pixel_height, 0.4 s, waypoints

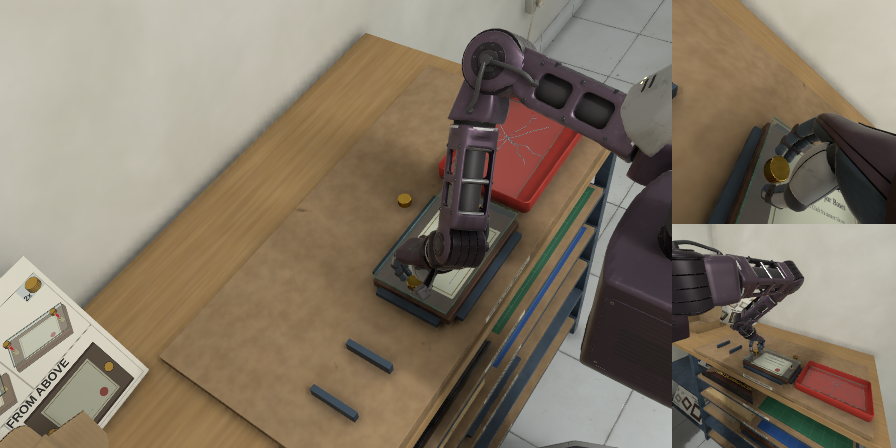R -14 1018 684, 1 100 0, -67 1 74, 33, tips 13 16 104, 20 62 105, 5 62 106, -8 34 55, -18 33 50. Base. Camera 1089, -12 77 63, 99 15 0

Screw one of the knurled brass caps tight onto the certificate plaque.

R414280070499396501501t500500500i500500500m500500500r500500500l500500500 B500500500
